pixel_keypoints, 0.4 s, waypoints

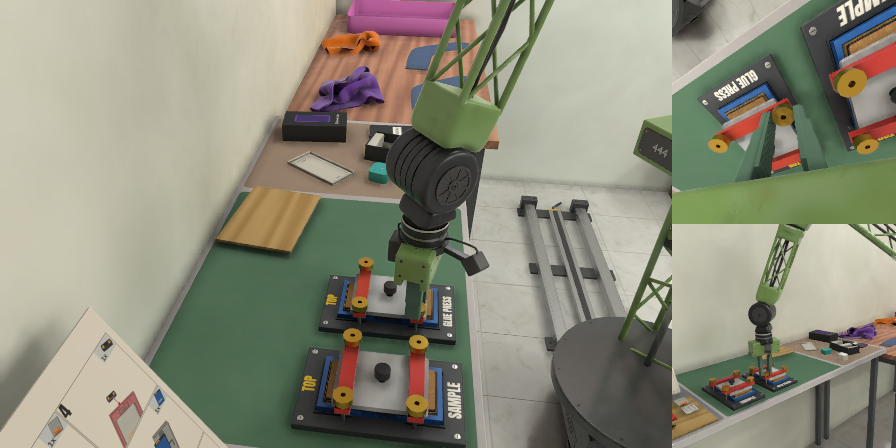R 119 130 869, -1 82 57, -37 53 -77, 24. Base. Camera 1470, 0 -82 -57

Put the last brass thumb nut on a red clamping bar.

R586532502588621492568635512 B500500500
